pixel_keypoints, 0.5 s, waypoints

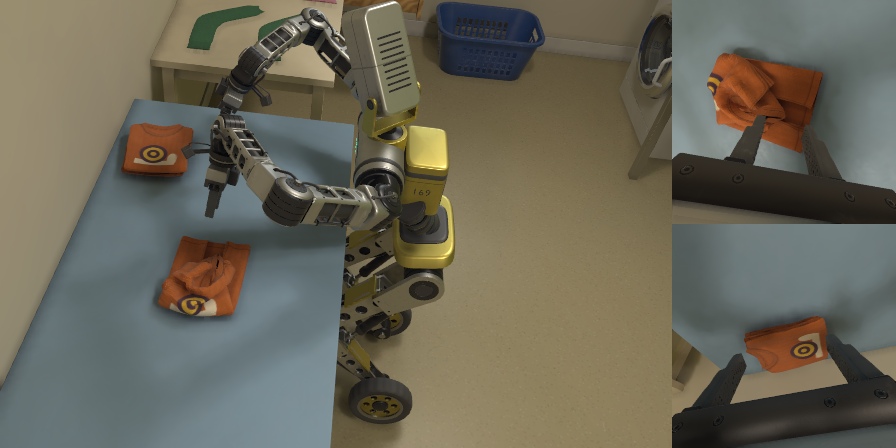R -321 -293 1980, -52 60 62, -6 69 -72, 99. L -300 -39 1749, -26 87 41, 6 -41 91, 46. Base. Camera 1368, 10 -71 -70

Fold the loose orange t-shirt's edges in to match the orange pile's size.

R402293500 L387457472375497484379524497 B500500500
